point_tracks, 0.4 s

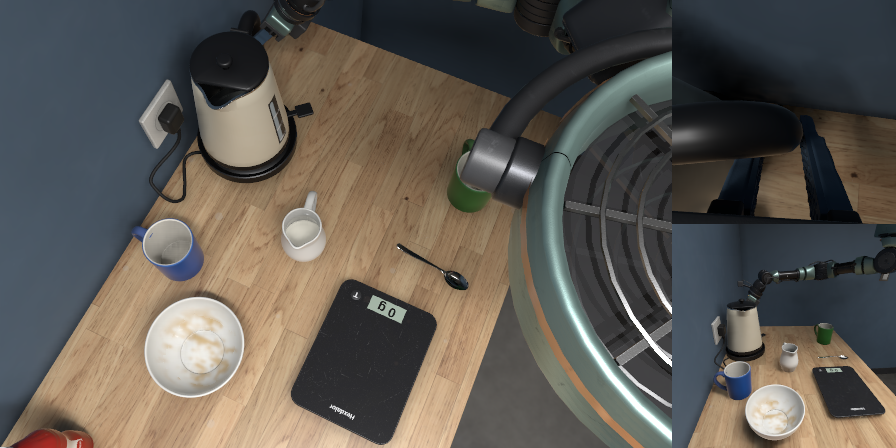R -146 -317 1009, -56 15 82, 36 -84 40, 26. Camera 947, 1 -36 -93
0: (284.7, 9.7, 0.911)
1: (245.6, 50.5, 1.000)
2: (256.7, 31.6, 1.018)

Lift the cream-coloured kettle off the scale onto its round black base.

0: (287.0, 10.8, 0.917)
1: (250.3, 47.7, 1.009)
2: (255.1, 39.8, 1.018)
